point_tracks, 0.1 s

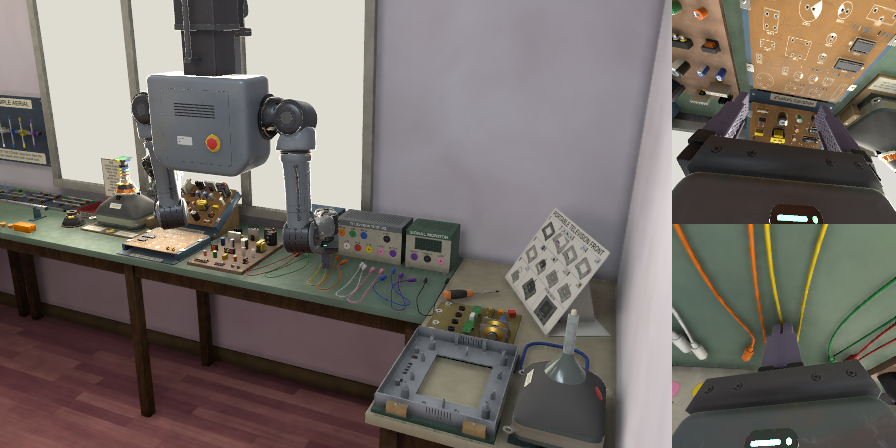R -38 149 2246, 0 81 59, -100 0 1, 2. L -638 -70 2354, 15 76 64, -92 -13 38, 94. Base. Camera 887, 0 -95 -33
0: (324.5, 237.4, 2.175)
1: (327.8, 263.1, 2.246)
2: (321.8, 263.0, 2.246)
10: (160.8, 180.4, 2.278)
11: (159.3, 203.4, 2.376)
12: (183.2, 206.9, 2.333)
base: (0.000, 0.000, 0.000)

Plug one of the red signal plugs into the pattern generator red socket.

0: (324.1, 237.2, 2.164)
1: (327.2, 263.0, 2.235)
2: (321.8, 263.0, 2.235)
